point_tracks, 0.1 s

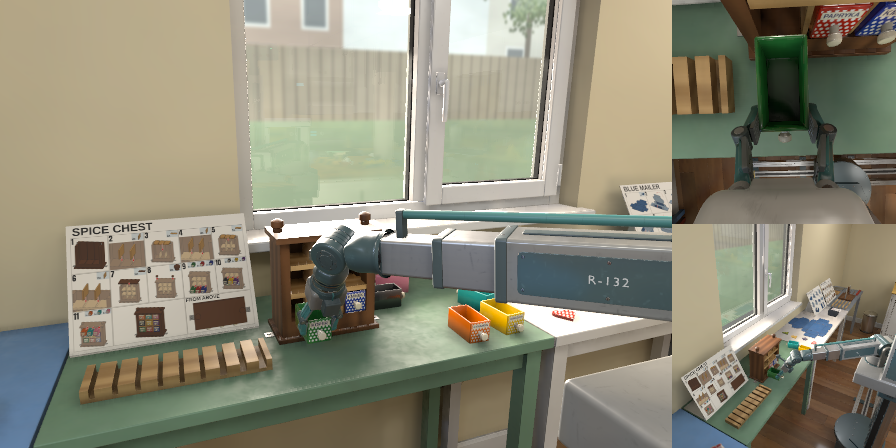R -38 214 982, -17 74 65, 94 -8 33, 53. Base. Camera 1318, 0 -97 -23
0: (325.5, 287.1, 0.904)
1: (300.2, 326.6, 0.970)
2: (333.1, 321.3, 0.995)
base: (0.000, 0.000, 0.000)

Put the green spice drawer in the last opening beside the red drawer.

0: (323.5, 285.4, 0.913)
1: (300.6, 324.1, 0.981)
2: (329.0, 319.6, 1.002)
